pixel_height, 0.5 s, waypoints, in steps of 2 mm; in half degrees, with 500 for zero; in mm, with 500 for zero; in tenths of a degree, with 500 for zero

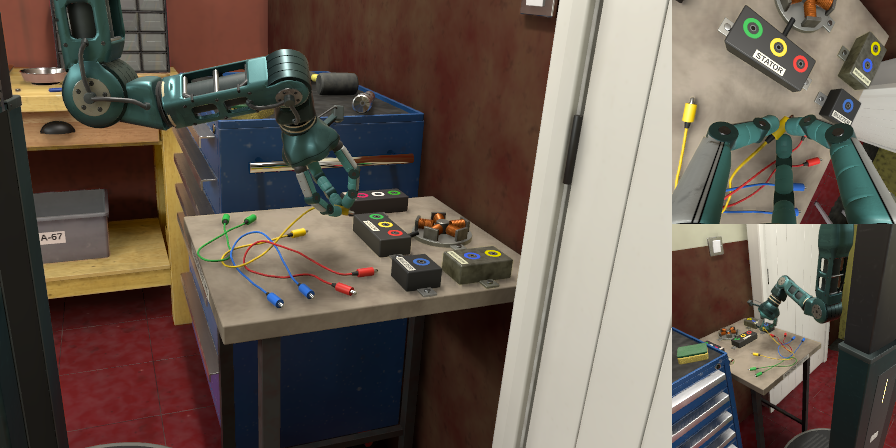R 19 348 1002, 47 88 7, 35 -11 -93, 10, tips 0 -15 152, 9 5 150, -13 7 152. Base. Camera 1246, 1 36 93, 100 -3 0

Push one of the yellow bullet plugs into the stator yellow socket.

R346202452511540516490t500504499i501500500m505497498 B500500500
